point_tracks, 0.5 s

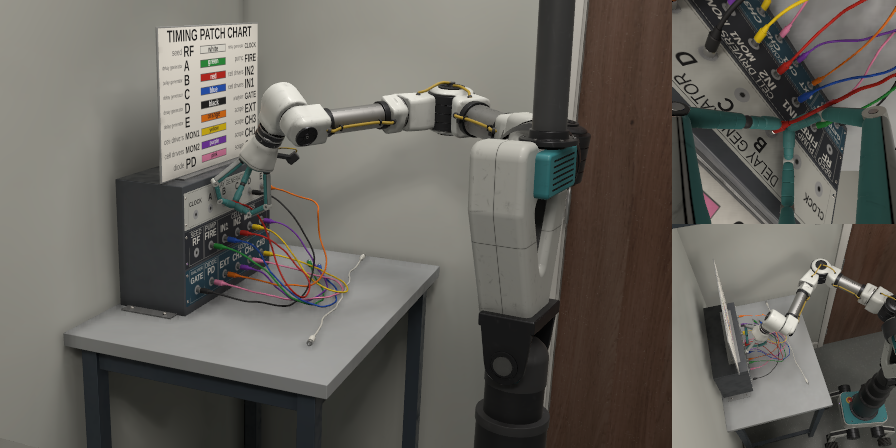R -233 -24 1888, -45 74 51, -8 53 -84, 6, tips 0 -10 164, 7 7 166, -2 8 166. Base. Camera 656, 2 -97 -26
0: (250.3, 169.8, 1.827)
1: (229.7, 208.8, 1.899)
2: (227.5, 215.0, 1.877)
3: (0.000, -0.010, 0.164)
4: (0.007, 0.007, 0.166)
5: (-0.002, 0.008, 0.166)
base: (0.000, 0.000, 0.000)

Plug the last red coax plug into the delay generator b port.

0: (248.2, 168.9, 1.824)
1: (227.3, 208.7, 1.893)
2: (225.7, 213.5, 1.876)
3: (0.000, -0.007, 0.163)
4: (0.004, 0.002, 0.163)
5: (-0.003, 0.004, 0.163)
